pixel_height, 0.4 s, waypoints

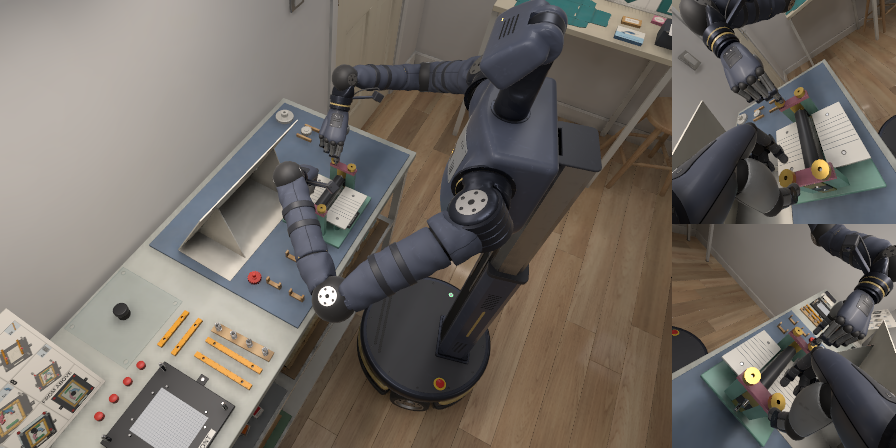R 43 1022 970, 0 100 0, -24 0 -97, 18, tips 15 24 124, 15 70 126, 6 43 74, -10 40 66, -22 39 60. L -39 1020 808, 0 100 1, -25 1 -97, 18, tips 16 -24 124, 15 -69 125, 7 -43 74, -10 -40 66, -21 -39 59. Base. Camera 1194, 3 82 57, 100 -4 0

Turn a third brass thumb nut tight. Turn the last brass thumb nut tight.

R335157152501482500499t500500500i501500500m500500500r500500500l500500500 L305194170499466501501t500500500i500500500m500500500r500500500l500500500
